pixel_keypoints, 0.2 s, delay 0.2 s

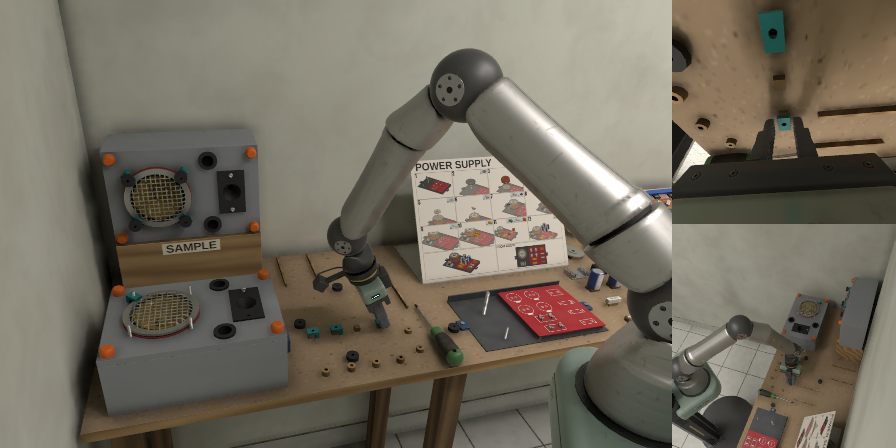R 96 198 1054, 34 79 51, -27 -44 86, 23. Base. Camera 670, 4 -89 -45

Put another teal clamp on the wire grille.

R527571497546638506543630488 B500500500
